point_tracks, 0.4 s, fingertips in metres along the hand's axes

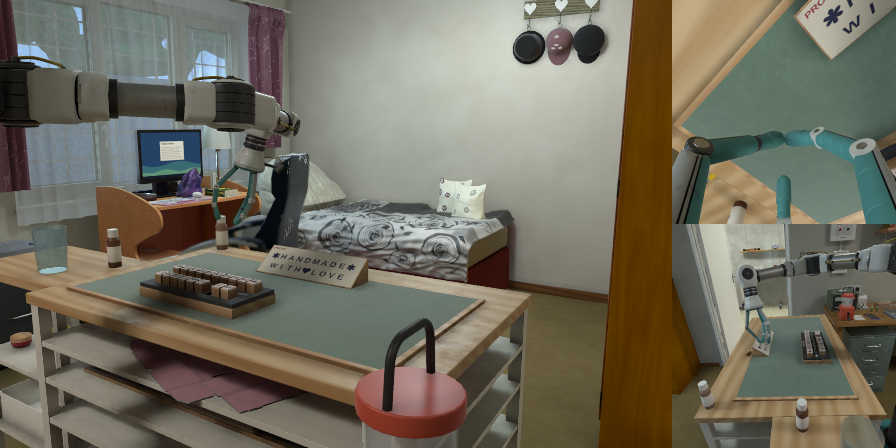R -279 -12 1546, -28 95 17, -28 8 -96, 26, tips 0 -7 200, 6 4 200, -39 22 200. Base. Camera 398, 0 -99 -17
0: (245.0, 177.0, 1.527)
1: (237.8, 218.0, 1.568)
2: (230.3, 219.3, 1.525)
3 thumb: (0.000, -0.007, 0.200)
4 index: (0.006, 0.004, 0.200)
5 middle: (-0.039, 0.022, 0.200)
base: (0.000, 0.000, 0.000)

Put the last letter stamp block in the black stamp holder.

0: (259.1, 182.0, 1.573)
1: (254.3, 223.4, 1.605)
2: (262.1, 225.3, 1.569)
3 thumb: (0.000, -0.006, 0.200)
4 index: (0.005, 0.003, 0.199)
5 middle: (-0.039, 0.022, 0.199)
